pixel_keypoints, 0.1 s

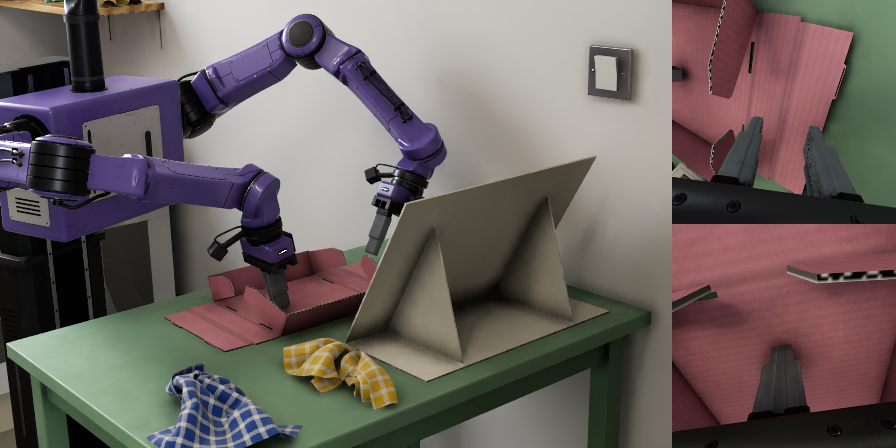R -98 133 1910, 19 90 39, -61 -21 76, 0. L 86 51 2035, -36 93 -4, 71 30 64, 41. Base. Camera 685, -3 -96 -28

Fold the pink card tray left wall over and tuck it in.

R431531501449625502442621502 L562455495559553502530543499
